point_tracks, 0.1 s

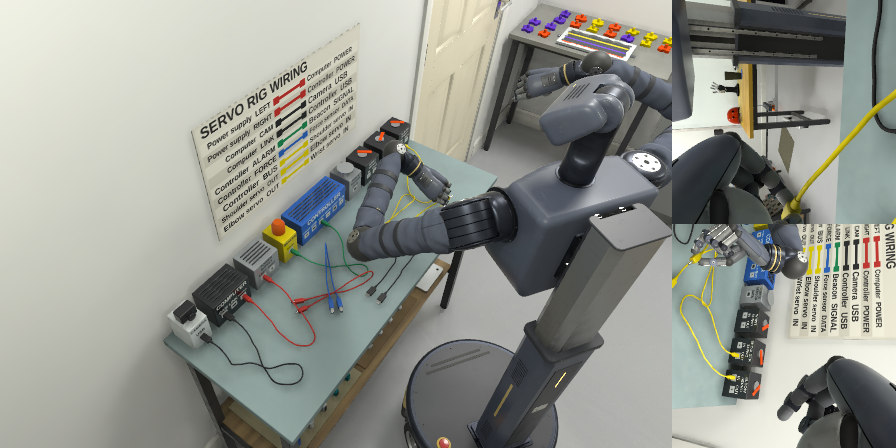R 559 -379 1497, -19 4 98, -96 20 -19, 17, tips 15 25 124, 15 69 125, 6 43 74, -10 40 66, -22 39 60. L 333 -79 1545, 63 26 73, -44 -66 61, 1, tips 15 -36 123, 16 -58 124, 7 -45 63, -10 -43 56, -22 -42 51. Base. Camera 1172, 0 -68 -73
0: (545.2, 84.2, 1.379)
1: (526.6, 95.8, 1.500)
2: (515.7, 97.7, 1.493)
3: (0.015, 0.025, 0.124)
4: (0.015, 0.069, 0.125)
5: (0.006, 0.043, 0.074)
6: (-0.010, 0.040, 0.066)
7: (-0.022, 0.039, 0.060)
10: (423.1, 185.2, 1.457)
11: (440.4, 195.3, 1.552)
12: (444.2, 199.4, 1.539)
13: (0.015, -0.036, 0.123)
14: (0.016, -0.058, 0.124)
15: (0.007, -0.045, 0.063)
16: (-0.010, -0.043, 0.056)
17: (-0.022, -0.042, 0.051)
base: (0.000, 0.000, 0.000)

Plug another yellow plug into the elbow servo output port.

0: (545.1, 84.2, 1.378)
1: (526.4, 95.8, 1.500)
2: (515.6, 97.6, 1.493)
4: (0.015, 0.068, 0.126)
5: (0.006, 0.044, 0.075)
7: (-0.021, 0.039, 0.060)
10: (414.9, 179.5, 1.419)
11: (434.8, 186.9, 1.512)
12: (438.8, 190.9, 1.500)
13: (0.018, -0.058, 0.113)
14: (0.020, -0.036, 0.114)
15: (0.007, -0.045, 0.062)
16: (-0.011, -0.043, 0.056)
17: (-0.021, -0.041, 0.051)
